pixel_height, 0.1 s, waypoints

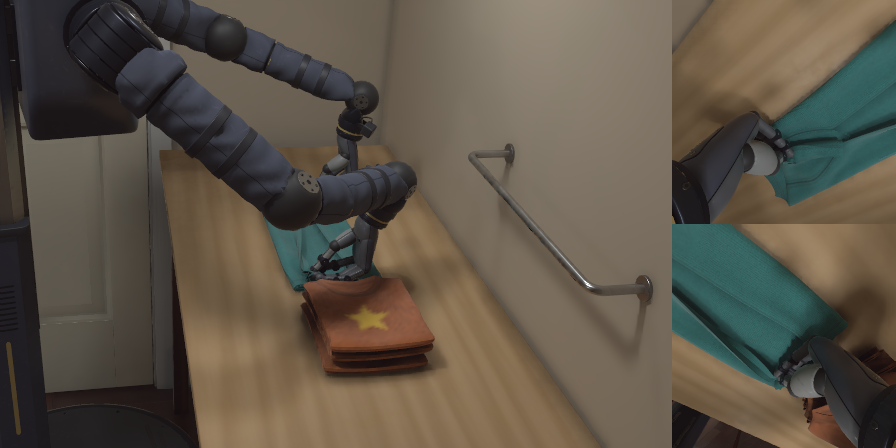R 24 830 1433, -88 42 -21, 41 91 10, 0, tips 13 49 122, 21 53 126, 5 56 127, -13 53 122, -28 53 110. L 17 821 1750, -76 62 -18, -60 -79 -14, 0, tips 12 -51 120, 21 -46 124, 3 -56 127, -13 -53 122, -28 -54 110. Camera 864, 3 46 89, 100 -7 0

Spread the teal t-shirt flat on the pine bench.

R316264037500500500524t502477502i500514500m499511498r500511499l500514500 L316187046500500498523t504526504i501484502m501488498r501487500l500489500
